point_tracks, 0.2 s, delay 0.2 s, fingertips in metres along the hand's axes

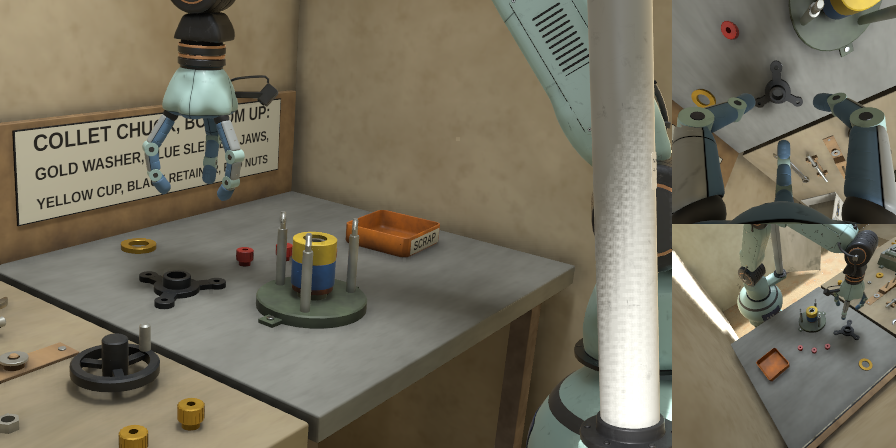R -179 -55 1109, -7 96 29, -14 28 -95, 74, tips 0 -45 146, 39 23 147, -39 22 146. Base. Camera 434, 6 -96 -29
0: (200.1, 89.0, 1.075)
1: (208.3, 173.0, 1.154)
2: (187.1, 189.5, 1.065)
3 thumb: (0.000, -0.045, 0.146)
4 index: (0.039, 0.023, 0.147)
5 middle: (-0.039, 0.022, 0.146)
base: (0.000, 0.000, 0.000)

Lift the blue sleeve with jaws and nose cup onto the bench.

0: (275.4, 87.9, 1.059)
1: (278.9, 173.2, 1.138)
2: (263.4, 189.9, 1.049)
